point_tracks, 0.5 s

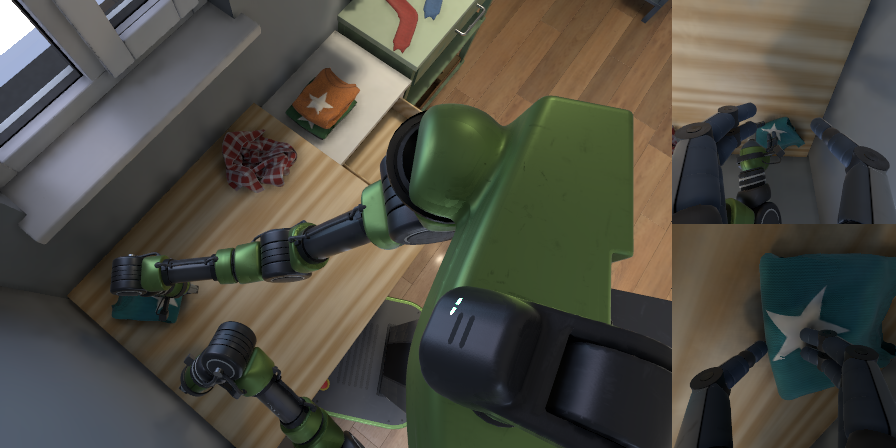R -433 179 1112, -27 27 93, -96 -9 -25, 36, tips 0 -27 146, 12 26 147, -12 26 146. L -281 295 900, -25 12 96, -63 74 -26, 60, tips 0 39 146, 12 -38 146, -12 -38 147. Base. Camera 1918, 3 -28 -96
0: (169.3, 283.5, 1.001)
1: (184.8, 290.0, 1.119)
2: (162.8, 289.0, 1.105)
3: (0.000, -0.027, 0.146)
4: (0.012, 0.026, 0.147)
5: (-0.012, 0.026, 0.146)
10: (202.7, 370.7, 0.785)
11: (192.7, 373.8, 0.890)
12: (218.5, 343.8, 0.910)
13: (0.000, 0.039, 0.146)
14: (0.012, -0.038, 0.146)
15: (-0.012, -0.038, 0.147)
base: (0.000, 0.000, 0.000)

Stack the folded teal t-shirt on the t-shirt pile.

0: (169.5, 284.0, 1.009)
1: (184.8, 290.3, 1.127)
2: (163.0, 289.4, 1.112)
10: (202.7, 370.7, 0.785)
11: (192.6, 373.8, 0.890)
12: (218.6, 343.7, 0.910)
